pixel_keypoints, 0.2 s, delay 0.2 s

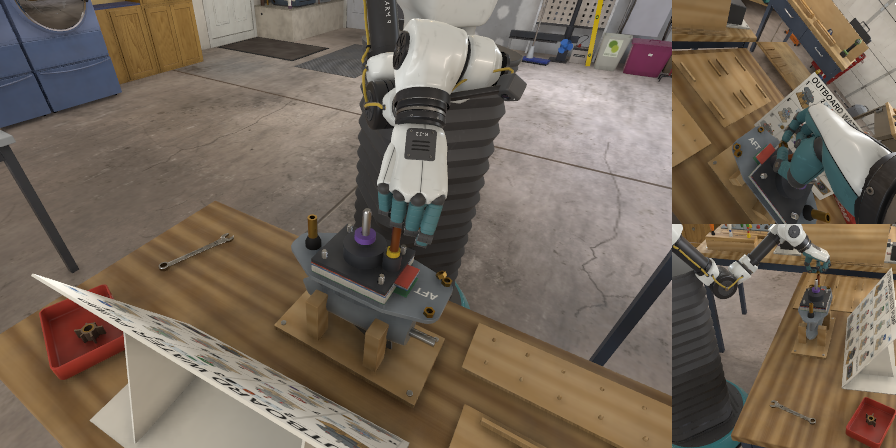R 106 16 481, -1 80 60, -17 59 -79, 2, tips 18 34 106, 19 58 108, 7 44 64, -10 41 58, -22 41 52. Base. Camera 562, 1 -79 -61

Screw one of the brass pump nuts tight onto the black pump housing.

R537338596532457576528467587t500502499i500497498m500500500r500500500l500500500 B500500500
